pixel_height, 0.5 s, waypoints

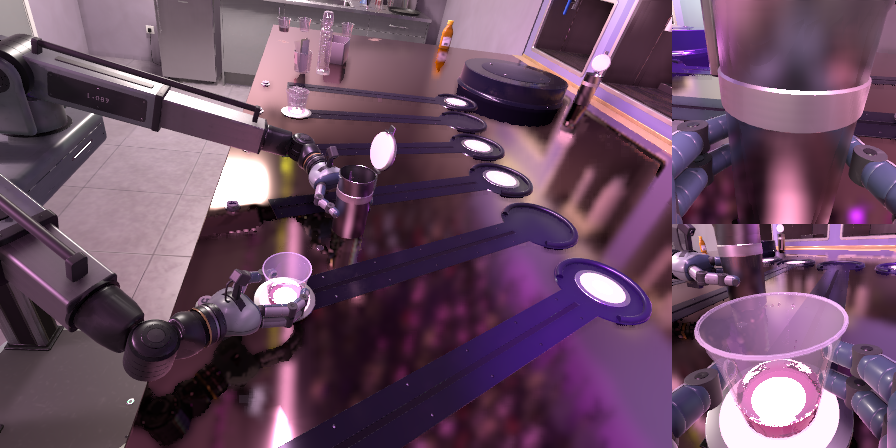R -23 514 508, 65 19 73, 75 0 -67, 61, tips 0 -44 145, 12 36 147, -12 33 146. L 99 496 759, 54 14 -83, -84 0 -54, 71, tips 0 47 145, 12 -41 147, -12 -41 147. Camera 555, 7 58 81, 99 -13 0

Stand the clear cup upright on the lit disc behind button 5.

R285287041500500500514t500491500i500510500m500512500 L351206059500500500485t500489499i500510499m500509499
